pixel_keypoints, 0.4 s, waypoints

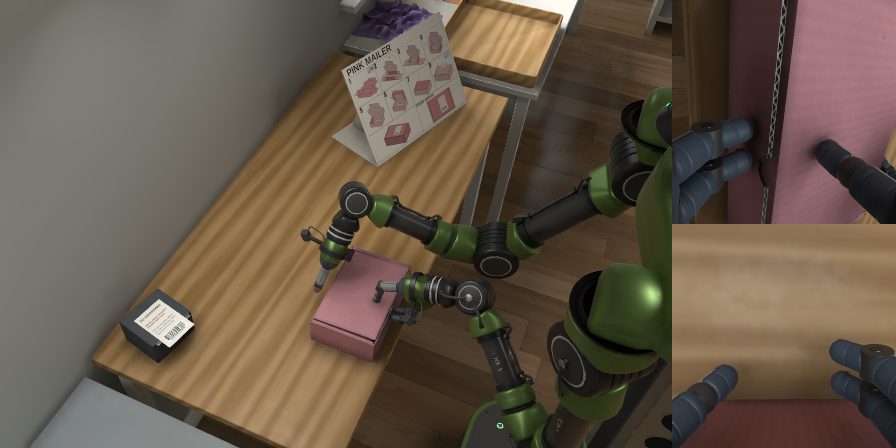R -30 124 1666, -22 57 79, 32 -72 61, 60, tips 0 -39 145, 12 38 147, -12 38 147. L 119 189 1576, -51 37 78, -76 -62 -21, 40, tips 0 29 145, 12 -28 146, -12 -28 146. Base. Camera 2156, 0 -67 -75

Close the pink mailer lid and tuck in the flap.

R498535500t500500500i500500500m500500500 L582603505539611504562639506t500508500i500494501m500494501 B500500500
